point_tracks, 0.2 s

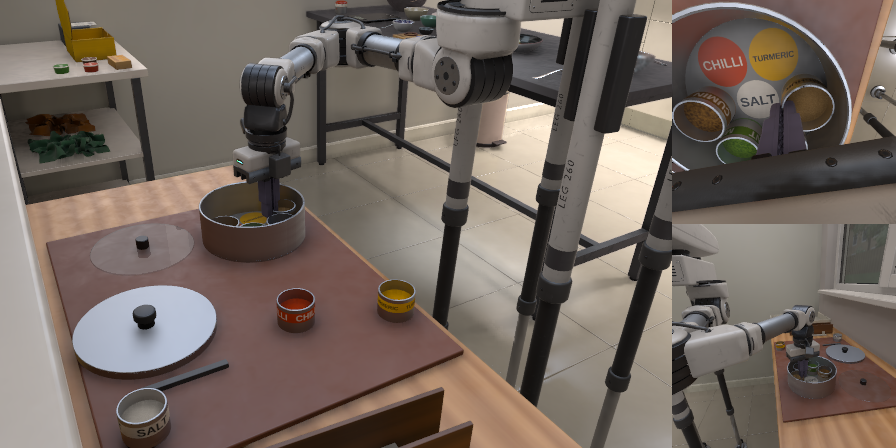R -118 -26 1054, -1 88 48, 74 -31 60, 2. Base. Camera 534, 1 -88 -48
0: (266.1, 145.1, 0.997)
1: (263.8, 210.1, 1.047)
2: (273.9, 206.4, 1.061)
base: (0.000, 0.000, 0.000)

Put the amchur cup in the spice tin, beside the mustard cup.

0: (266.1, 145.6, 0.997)
1: (259.7, 212.2, 1.042)
2: (277.9, 205.4, 1.067)
